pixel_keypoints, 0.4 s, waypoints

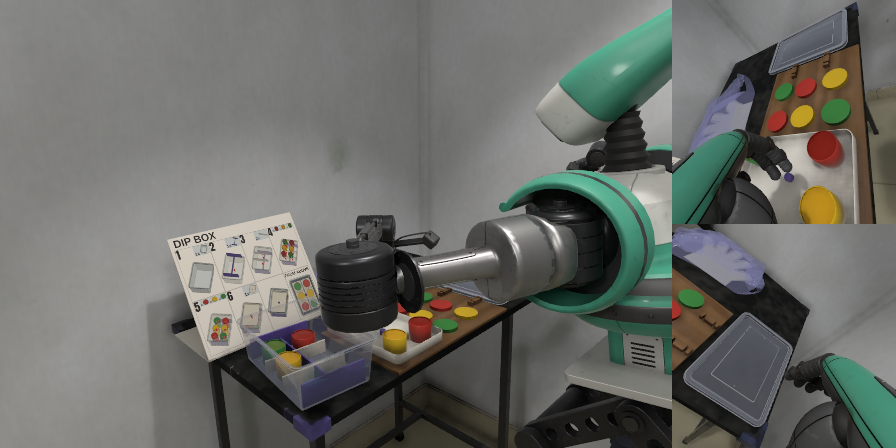R 577 2 1276, 5 97 25, -66 -16 74, 96, tips 15 -12 123, 21 106 124, 4 106 125, -13 107 122, -28 104 102. L 126 172 1025, 5 97 23, -25 24 -94, 52, tips 15 -13 124, 24 -80 125, 6 -80 125, -10 -40 66, -22 -39 59. Base. Camera 1341, -5 -97 -24

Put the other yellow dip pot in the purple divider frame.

R713435500t500500500i500500500m500500500r500500500l500500500 L554551505553640502559618508t500504500i500495500m500495500r500500500l500500500 B500500500
